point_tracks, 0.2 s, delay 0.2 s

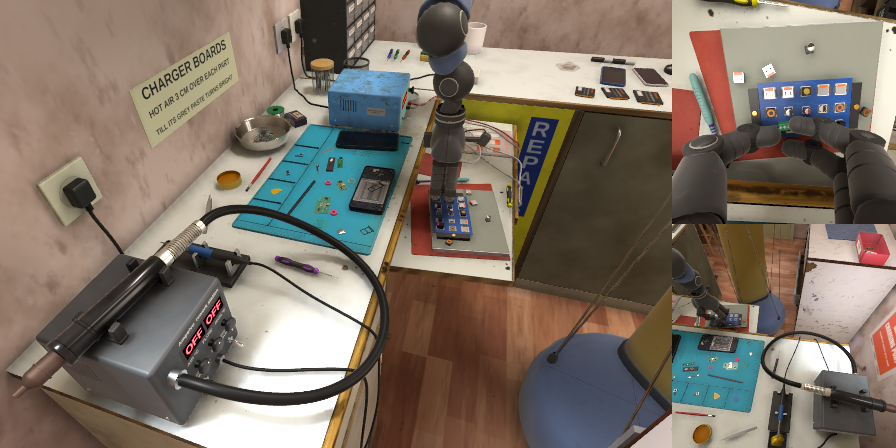R 249 -70 927, 9 78 62, -26 62 -74, 4, tips 0 -15 159, 15 15 161, -15 8 159. Base. Camera 1382, -4 -75 -66
0: (446.1, 146.8, 0.852)
1: (442.0, 190.0, 0.935)
2: (441.4, 195.8, 0.918)
3: (0.000, -0.015, 0.159)
4: (0.015, 0.015, 0.161)
5: (-0.015, 0.008, 0.159)
base: (0.000, 0.000, 0.000)

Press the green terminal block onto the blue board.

0: (438.6, 147.9, 0.877)
1: (435.3, 190.7, 0.959)
2: (433.6, 195.2, 0.944)
3: (0.000, -0.011, 0.157)
4: (0.015, 0.010, 0.159)
